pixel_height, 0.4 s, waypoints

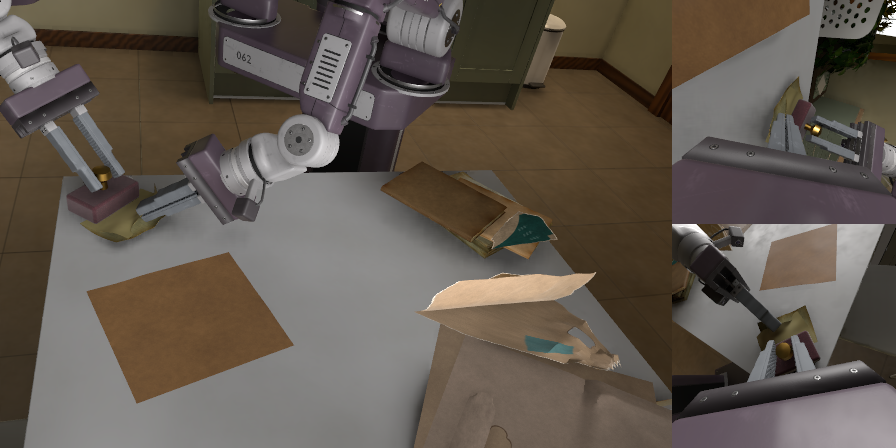R -252 505 704, 61 75 -26, -59 21 -78, 27. L -185 538 684, -81 59 6, -59 -81 5, 2. Camera 559, 10 61 79, 99 -16 0

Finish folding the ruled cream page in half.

R103177050501500500473 L148207023500500500510
